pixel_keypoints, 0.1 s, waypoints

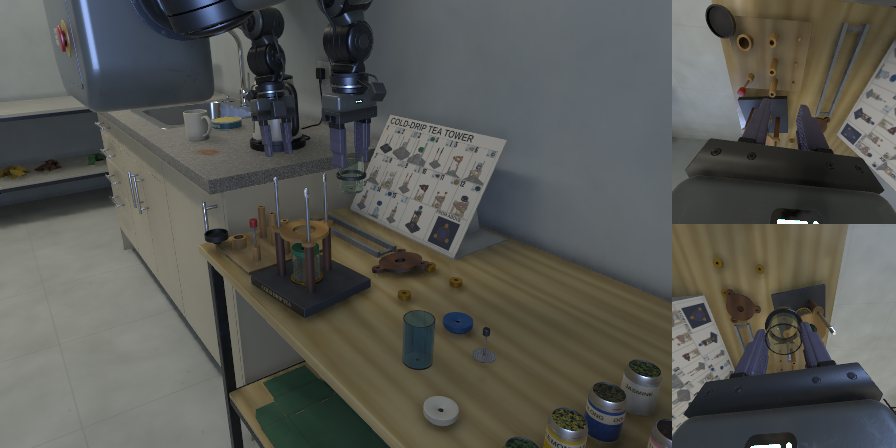R 28 -125 984, 3 92 38, -75 27 -60, 46. L -137 -176 1244, 11 97 24, 88 -20 43, 38. Base. Camera 1312, -2 -93 -38

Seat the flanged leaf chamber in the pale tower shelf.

R488283506502376504479384507 L435312500 B500500500
